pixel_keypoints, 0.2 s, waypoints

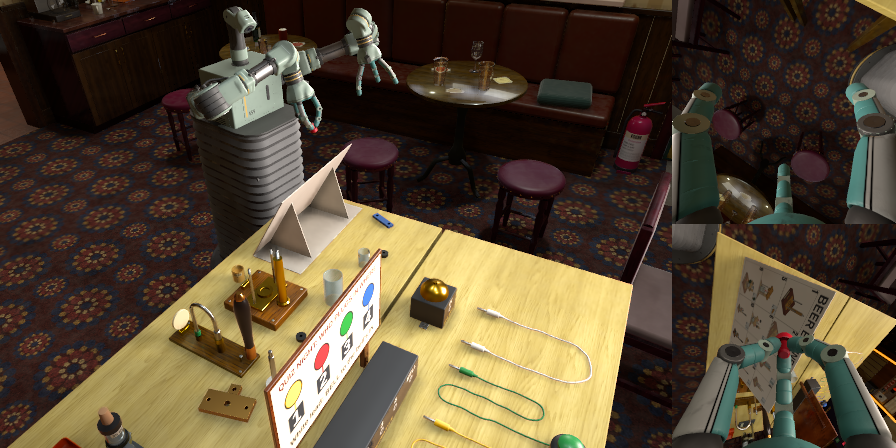R -83 -337 1706, 33 84 43, 71 8 -70, 9, tips 0 -13 146, 11 6 146, -11 6 146. L 160 -543 1952, 32 85 43, -86 44 -24, 142, tips 0 82 147, 71 -41 147, -71 -41 147. Base. Camera 1085, -3 -81 -59

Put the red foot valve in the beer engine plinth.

R462300500473351498477350502t500508496i491495496m509494495 L531244500522302500557278500 B514449508
